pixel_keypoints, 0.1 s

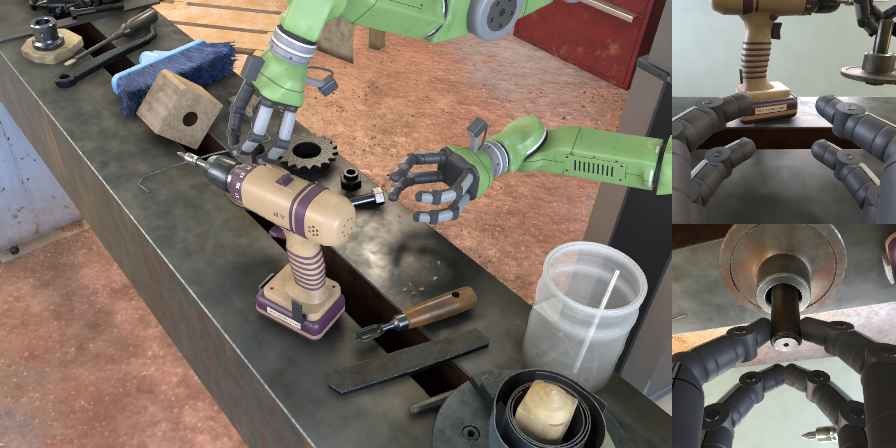R -126 -108 1003, -42 79 44, 43 60 -67, 13, tips 18 -13 147, 18 16 146, -18 5 145, -18 -5 145. L 110 -43 1048, -82 36 -45, -58 -53 62, 41, tips 19 29 147, 18 -29 146, -18 -29 147, -18 29 147. Camera 1627, 0 -75 -66

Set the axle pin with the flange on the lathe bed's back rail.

R415285511382391504386401513t500523488i500468483m500471481r500530481 L630417500558440501587472498i500500500m500501500r500499500
